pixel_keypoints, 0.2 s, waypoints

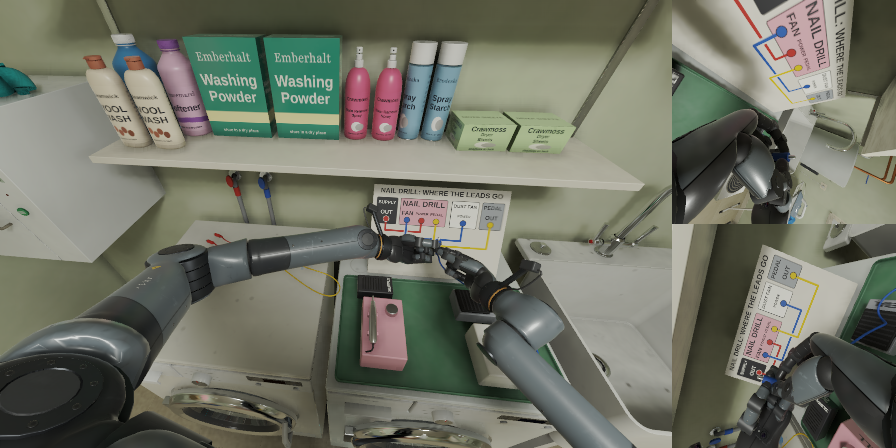R 260 73 624, -75 -43 50, 55 1 84, 0, tips 21 38 124, 24 56 121, 6 44 75, -13 40 67. L 261 53 625, 92 -5 -39, -39 -31 -87, 0, tips 16 -35 106, 25 -56 110, 6 -45 64, -14 -43 56. Base. Camera 703, 0 -75 -66

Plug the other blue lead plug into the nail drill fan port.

R654581501603542501604541501t500499500i500501500m500500499r500500499 L555532498604530498604533498t502495498i499507496m500500500r500500500 B500500500
